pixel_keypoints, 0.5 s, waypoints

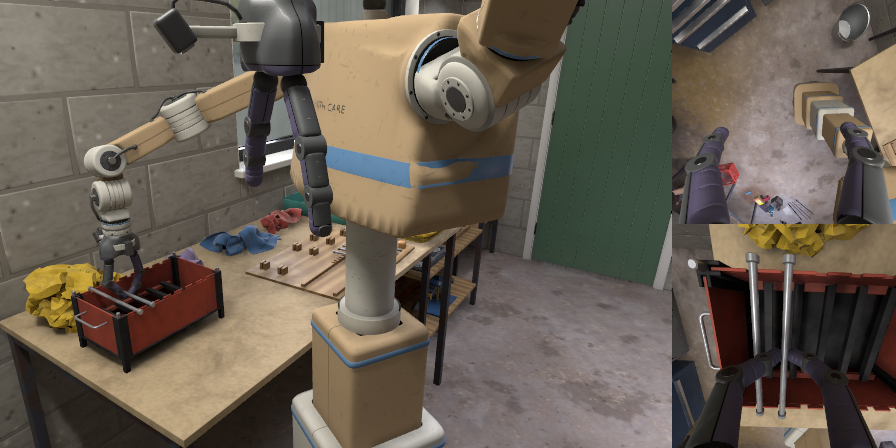R -485 158 1126, -1 94 33, 56 -27 78, 3, tips 0 -10 146, 0 10 147. L -45 -27 409, -1 94 34, -46 -30 83, 126, tips 0 75 146, 0 -74 147. Base. Camera 672, 1 -94 -34

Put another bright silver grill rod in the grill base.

R284527498285603497297595502t500496500i500504500 L441222500 B500500500
